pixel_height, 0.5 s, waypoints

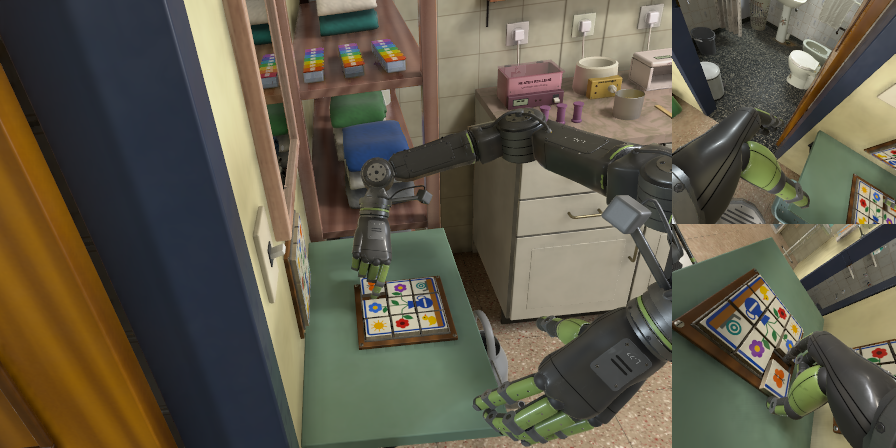R -10 711 865, -26 97 -3, 3 -2 -100, 37, tips 14 12 125, 14 83 125, 6 45 62, -10 43 56, -22 42 51. L 138 453 395, -37 66 65, 69 -27 67, 96, tips 15 12 123, 21 -106 124, 4 -106 125, -13 -107 122, -28 -104 102. Base. Camera 738, -7 54 84, 99 12 0

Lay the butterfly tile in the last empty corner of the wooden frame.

R372283031481500500497t500500500i500498500m500498508r500498506l500498505 L517363285500500500500 B500500500
